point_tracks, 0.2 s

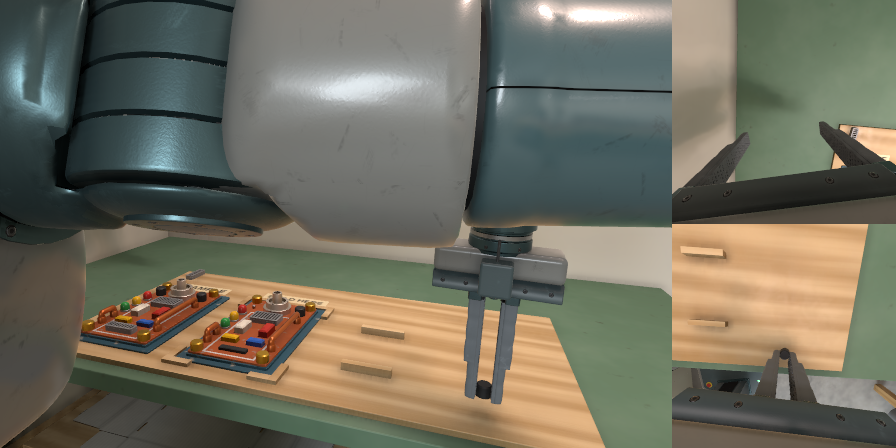R 170 186 505, -3 98 20, 93 10 -35, 16. L -479 -5 1033, -3 98 20, 100 4 -5, 128. Base. Camera 328, 3 -98 -20
0: (493.8, 286.1, 0.481)
1: (466.6, 381.9, 0.511)
2: (499.8, 389.2, 0.499)
10: (127.3, 169.7, 1.008)
11: (161.7, 222.2, 1.029)
12: (100.1, 219.9, 1.036)
base: (0.000, 0.000, 0.000)

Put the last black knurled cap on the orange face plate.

0: (463.8, 248.7, 0.497)
1: (447.0, 344.9, 0.526)
2: (464.1, 348.7, 0.517)
10: (126.8, 169.5, 1.008)
11: (161.4, 222.0, 1.029)
12: (99.8, 219.8, 1.036)
